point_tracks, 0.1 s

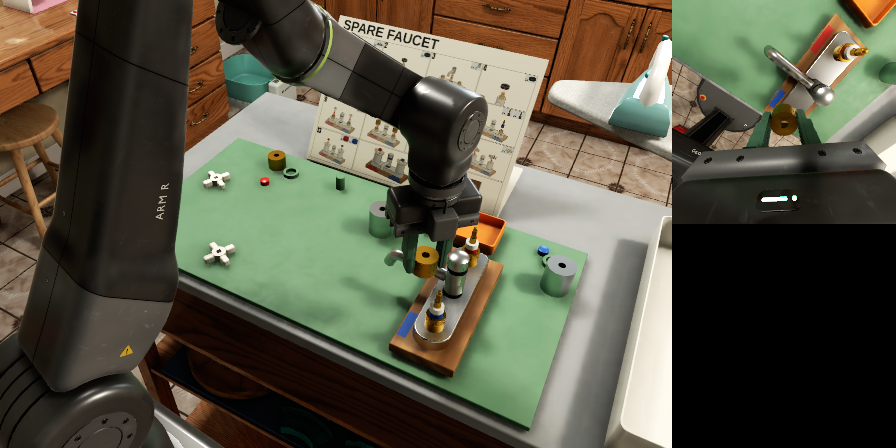R 123 50 789, 0 75 67, 97 -15 17, 35. Base. Camera 715, 0 -75 -66
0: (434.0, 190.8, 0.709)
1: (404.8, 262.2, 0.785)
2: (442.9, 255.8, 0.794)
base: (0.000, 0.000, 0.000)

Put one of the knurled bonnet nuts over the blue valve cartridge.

0: (452.2, 203.0, 0.688)
1: (433.2, 273.9, 0.765)
2: (446.7, 270.6, 0.770)
